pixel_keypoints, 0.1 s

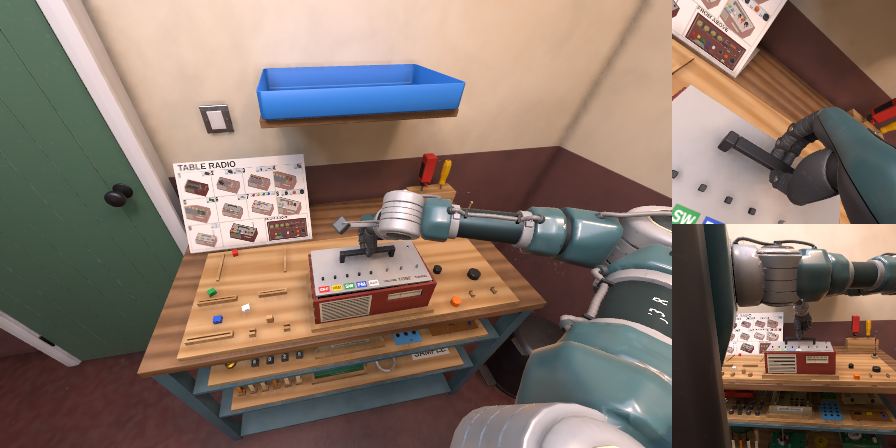R 81 64 631, -1 75 67, -14 -66 74, 8, tips 15 35 124, 24 59 125, 7 59 125, -10 43 56, -22 42 51. Base. Head -31 40. Camera 631, 0 -77 -64

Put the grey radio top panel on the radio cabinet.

R536483494532543497530535488t503526489i498489496m499487494r500500500l501499501
